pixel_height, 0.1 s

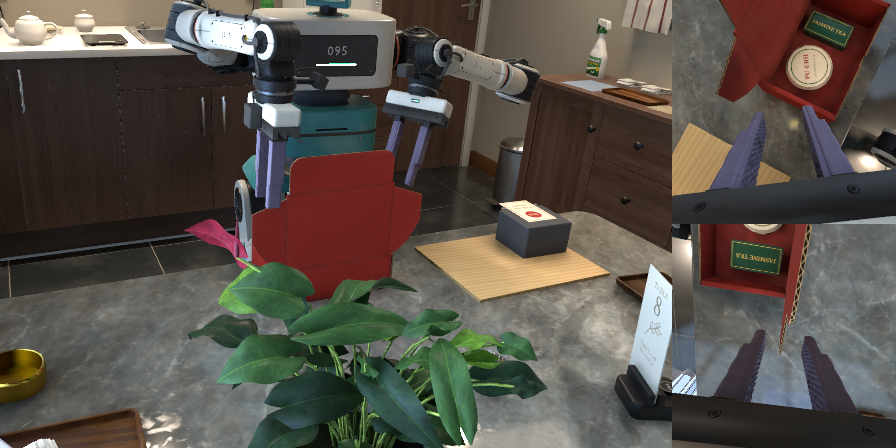R -95 431 1092, -4 100 -2, 42 0 -91, 42. L 150 458 1300, -23 90 -37, -86 -1 51, 42. Base. Camera 660, 2 40 92, 100 -5 0

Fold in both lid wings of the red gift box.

R267194229 L408169216500518500500 B500500500
